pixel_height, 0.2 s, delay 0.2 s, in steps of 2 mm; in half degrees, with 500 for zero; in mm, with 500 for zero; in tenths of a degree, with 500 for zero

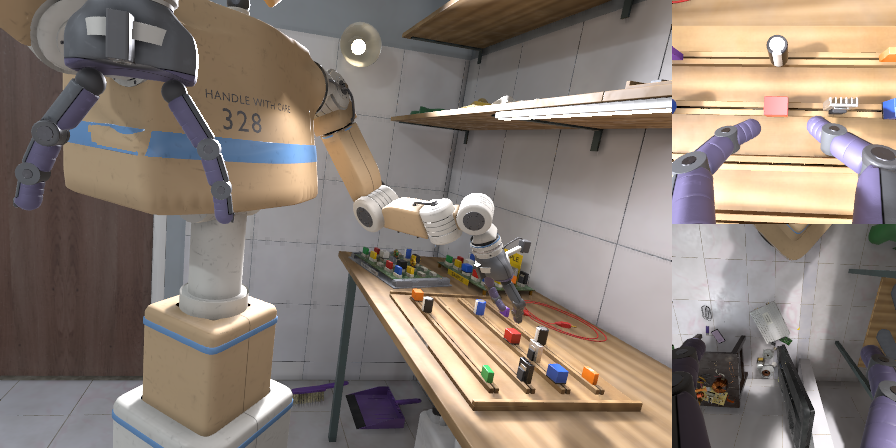R -160 65 335, 0 100 0, 98 0 18, 126, tips 0 -74 146, 0 74 147. L 405 309 832, 50 86 12, 21 1 -98, 38, tips 0 27 146, 0 -27 146. Base. Camera 1204, 2 19 98, 99 -11 0

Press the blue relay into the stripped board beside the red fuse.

R130199569500500500500t500500500i500500500 L544333445499505500499t500500500i500500500 B500500500
